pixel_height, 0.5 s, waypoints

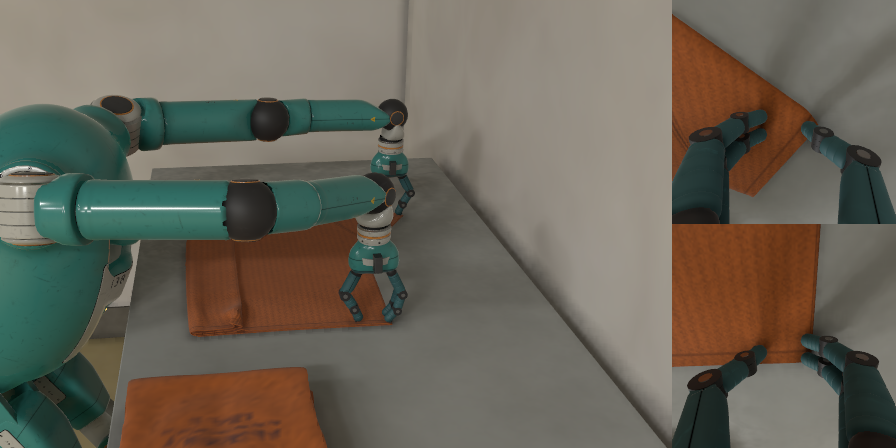R 74 746 1394, 1 100 1, 99 -2 15, 37, tips 0 -28 145, 12 27 147, -12 27 146. L 129 745 1914, -2 100 1, 99 1 15, 37, tips 0 28 145, 12 -26 146, -12 -27 146. Base. Camera 763, 0 38 93, 100 -1 0

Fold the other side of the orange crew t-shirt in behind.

R371313014500500500490t500505500i500494500m500495500 L386209016500500500489t500493501i500505500m500506500 B500500500
